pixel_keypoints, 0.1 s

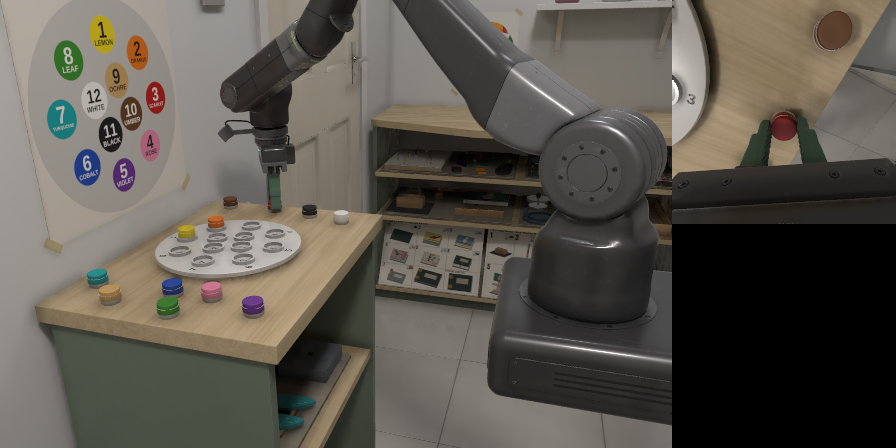R -125 -48 1197, 3 94 34, -19 -33 92, 28. Base. Camera 383, -3 -94 -34

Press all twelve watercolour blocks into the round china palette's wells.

R434361492438451503437446482 B500500500
